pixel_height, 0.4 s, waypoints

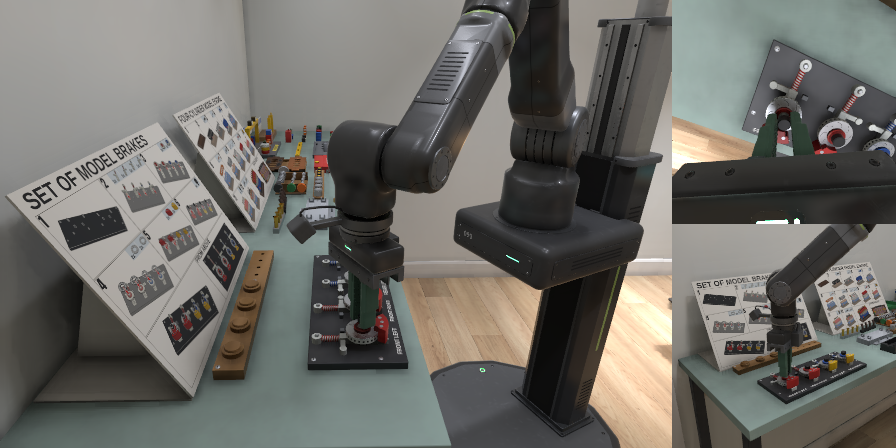R 36 348 515, 0 100 0, -49 0 87, 15. Base. Camera 405, 0 38 92, 100 0 0

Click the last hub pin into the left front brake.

R362316052500500500490 B500500500
